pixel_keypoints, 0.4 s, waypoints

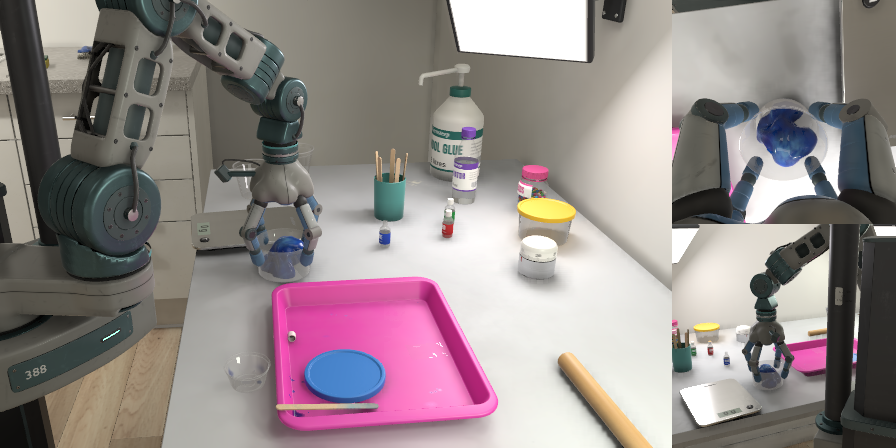R -91 39 1169, 0 92 40, 70 -28 65, 91, tips 0 -55 157, 55 0 157, 0 55 157, -56 0 157. Camera 547, 0 -92 -40

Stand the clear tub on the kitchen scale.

R444414494424525498466501491t500510499i483500497m500485498r515500498
